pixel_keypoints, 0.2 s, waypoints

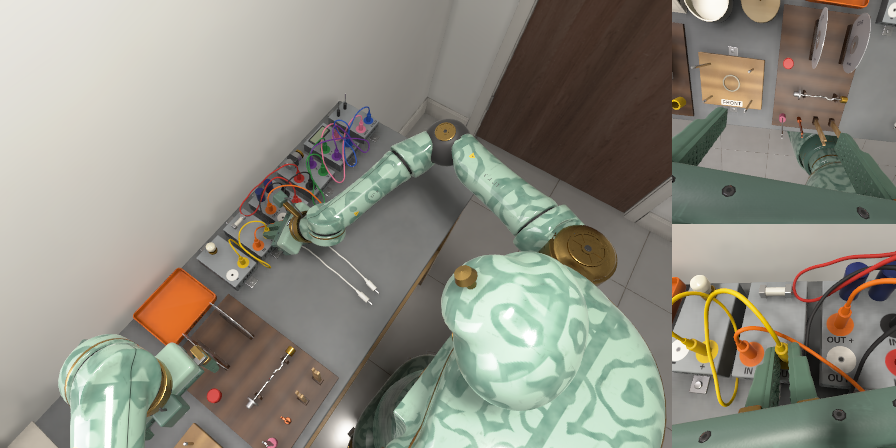R -157 18 1023, -66 9 74, 35 -84 41, 11. L -226 250 613, 0 45 89, 67 -66 34, 110. Base. Camera 974, 0 -45 -89

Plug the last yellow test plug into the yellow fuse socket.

R464504498431521496438500501 L312744500378705500307813500 B500500500
